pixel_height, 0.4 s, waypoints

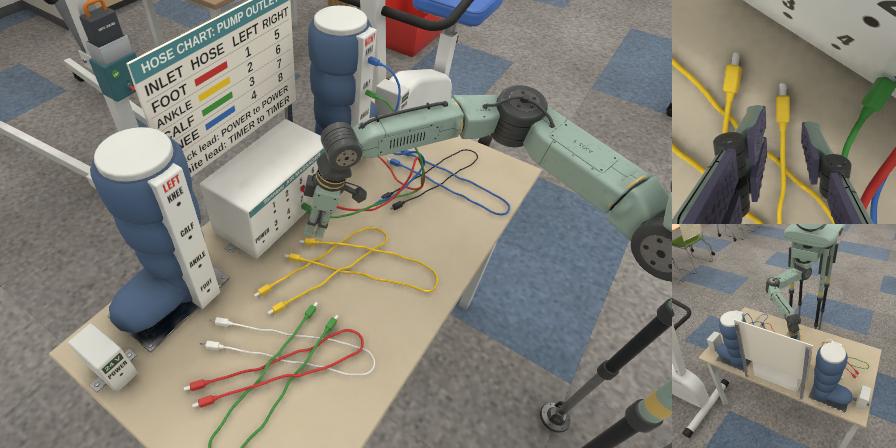R -34 836 723, -22 98 2, 9 0 100, 27. Base. Camera 913, 1 76 65, 100 -2 0

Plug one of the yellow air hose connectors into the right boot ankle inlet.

R314237023500500501500 B500500500
